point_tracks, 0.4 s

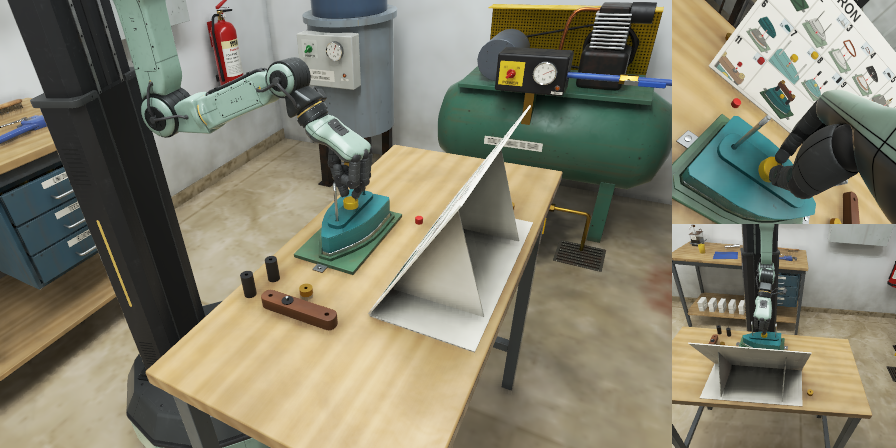R 30 -71 1045, 3 88 48, 87 21 -45, 0, tips 20 43 148, 22 68 150, 8 53 89, -14 48 79. Base. Camera 1433, -7 -84 -54
0: (348.0, 135.1, 0.987)
1: (345.0, 188.6, 1.050)
2: (353.3, 190.3, 1.041)
3: (0.020, 0.043, 0.148)
4: (0.022, 0.068, 0.150)
5: (0.008, 0.053, 0.089)
6: (-0.014, 0.048, 0.079)
base: (0.000, 0.000, 0.000)

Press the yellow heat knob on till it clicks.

0: (348.2, 137.5, 0.990)
1: (345.1, 190.7, 1.053)
2: (353.5, 192.4, 1.044)
3: (0.019, 0.043, 0.148)
4: (0.022, 0.070, 0.150)
5: (0.008, 0.053, 0.090)
6: (-0.014, 0.048, 0.080)
